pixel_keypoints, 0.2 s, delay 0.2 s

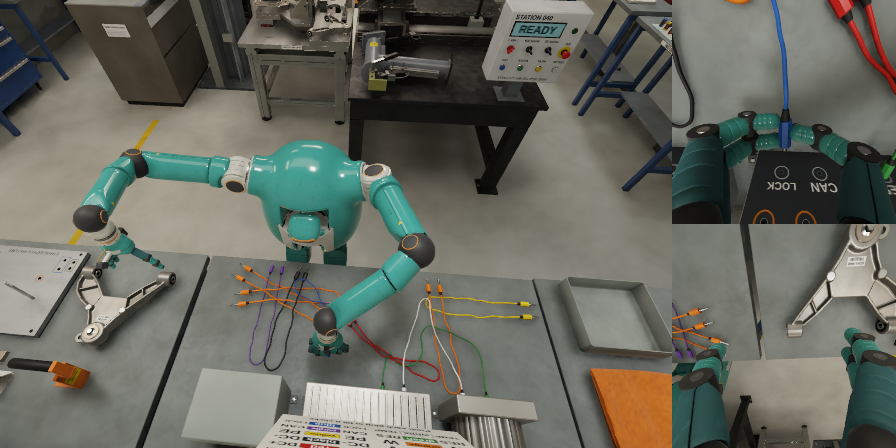R -625 124 1017, 0 59 81, -100 -7 5, 126, tips 0 -75 146, 12 74 147, -12 74 147. L -24 408 1039, 0 64 77, 100 7 -6, 8, tips 0 14 129, 12 -11 130, -12 -11 130. Base. Camera 1972, 0 -60 -80

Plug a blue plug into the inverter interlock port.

R280527500t500500500i500500500m500500500 L489707489493725489487725489t500493496i500506497m500506497 B500500500
